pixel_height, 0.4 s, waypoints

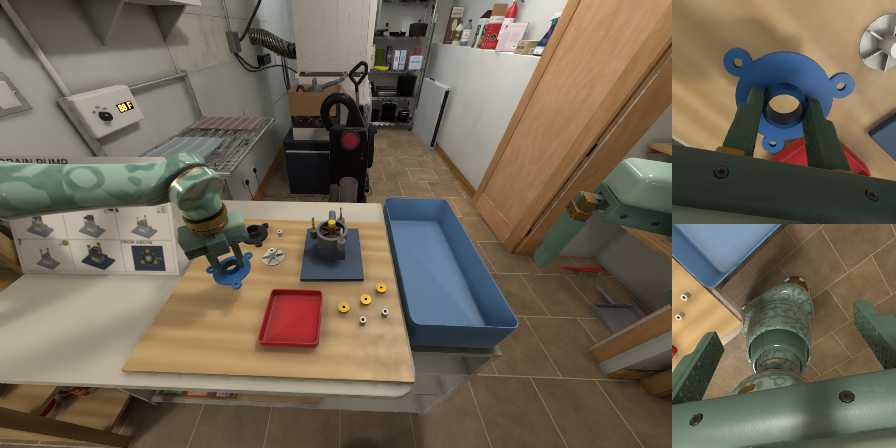R 310 210 156, 0 100 0, 88 0 -47, 110. L -233 392 315, -1 100 1, 86 0 50, 33. Camera 495, 0 65 76, 100 0 0

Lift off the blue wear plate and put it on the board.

R608274285500499499500 L237282041500501500495
